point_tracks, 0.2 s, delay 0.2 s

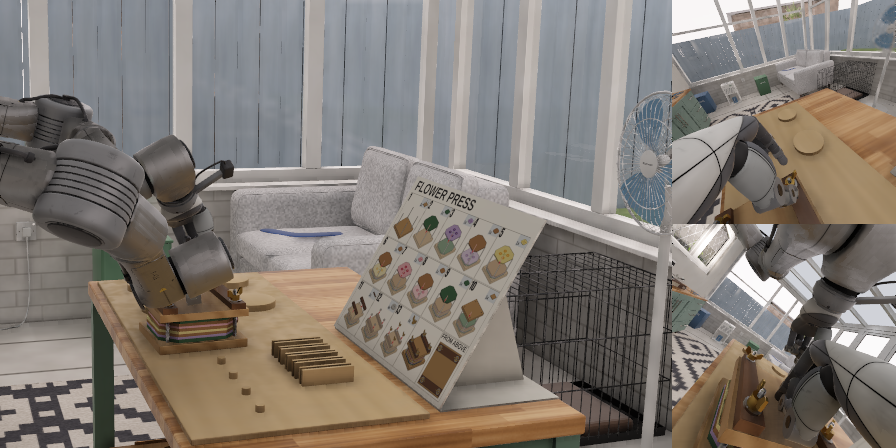R -229 118 1710, -9 69 72, -8 -73 68, 0, tips 22 47 87, 19 52 135, 7 47 81, -11 44 72. L -207 66 1785, 34 90 28, 27 19 -94, 18, tips 15 -26 134, 16 -75 136, 6 -47 80, -10 -43 72. Base. Camera 526, 3 -98 -19
0: (192.8, 246.0, 1.623)
1: (193.6, 300.6, 1.703)
2: (193.8, 291.1, 1.716)
3: (0.022, 0.047, 0.087)
4: (0.019, 0.052, 0.135)
5: (0.007, 0.047, 0.081)
6: (-0.011, 0.044, 0.072)
10: (186.1, 197.6, 1.751)
11: (214.6, 264.5, 1.767)
12: (211.0, 259.4, 1.803)
13: (0.015, -0.026, 0.134)
14: (0.016, -0.075, 0.136)
15: (0.006, -0.047, 0.080)
16: (-0.010, -0.043, 0.072)
base: (0.000, 0.000, 0.000)

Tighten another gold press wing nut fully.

0: (192.9, 251.8, 1.625)
1: (193.5, 306.7, 1.703)
2: (193.8, 297.2, 1.717)
3: (0.023, 0.048, 0.087)
4: (0.020, 0.042, 0.130)
10: (187.1, 198.6, 1.750)
11: (215.5, 265.6, 1.766)
12: (211.9, 260.5, 1.801)
13: (0.014, -0.026, 0.134)
14: (0.016, -0.074, 0.135)
15: (0.007, -0.047, 0.080)
16: (-0.011, -0.043, 0.072)
